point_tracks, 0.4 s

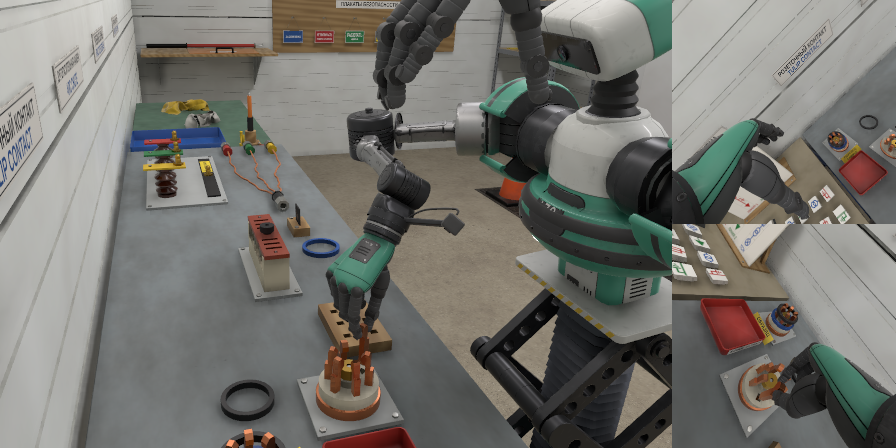R 39 156 840, -3 92 38, -67 27 -69, 3, tips 15 34 124, 16 58 125, 7 45 63, -10 43 56, -22 42 50. L 98 -103 423, -2 92 39, 99 -3 12, 96, tips 15 12 123, 21 -106 124, 4 -106 125, -13 -107 122, -28 -104 102. Base. Camera 591, 2 -92 -39
0: (364.5, 254.6, 0.793)
1: (365.5, 323.7, 0.847)
2: (356.0, 329.7, 0.832)
3: (0.015, 0.034, 0.124)
4: (0.016, 0.058, 0.125)
5: (0.007, 0.045, 0.063)
6: (-0.010, 0.043, 0.056)
7: (-0.022, 0.042, 0.050)
10: (484.8, -94.6, 0.376)
11: (537.8, 86.9, 0.430)
12: (389.4, 86.9, 0.416)
13: (0.015, 0.012, 0.123)
14: (0.021, -0.106, 0.124)
15: (0.004, -0.106, 0.125)
16: (-0.013, -0.107, 0.122)
17: (-0.028, -0.104, 0.102)
base: (0.000, 0.000, 0.000)

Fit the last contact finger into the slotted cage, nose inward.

0: (365.0, 255.7, 0.795)
1: (365.2, 325.1, 0.848)
2: (356.8, 330.4, 0.834)
3: (0.016, 0.044, 0.121)
4: (0.018, 0.048, 0.122)
10: (484.9, -95.4, 0.376)
11: (537.8, 86.1, 0.430)
12: (389.6, 85.9, 0.416)
